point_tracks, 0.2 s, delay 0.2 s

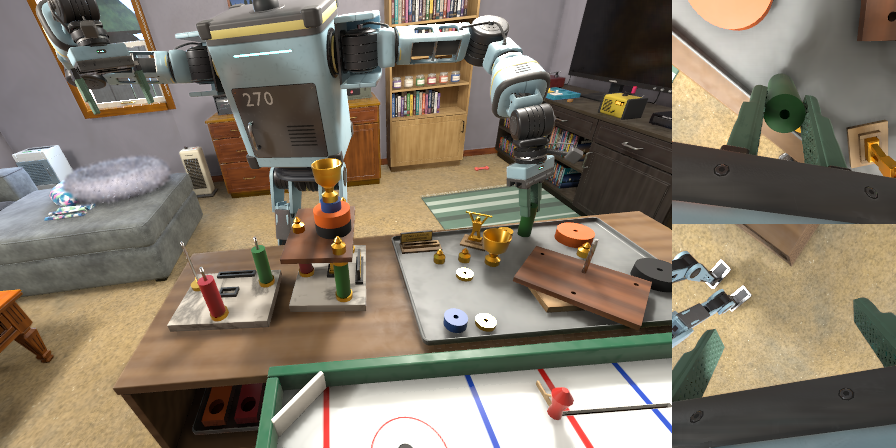R -506 -288 762, 28 90 34, -66 44 -61, 110. L 477 -37 787, 20 91 35, -85 34 -40, 29. Base. Camera 1301, -10 -85 -52
0: (95.5, 47.5, 0.721)
1: (150.1, 96.8, 0.802)
2: (91.7, 108.0, 0.722)
10: (529.5, 160.2, 0.745)
11: (522.9, 211.4, 0.777)
12: (535.0, 204.9, 0.797)
base: (0.000, 0.000, 0.000)

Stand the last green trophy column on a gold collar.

0: (95.6, 47.5, 0.721)
1: (150.2, 96.8, 0.802)
2: (91.9, 108.1, 0.722)
10: (531.1, 143.7, 0.723)
11: (524.6, 197.0, 0.756)
12: (536.6, 191.1, 0.774)
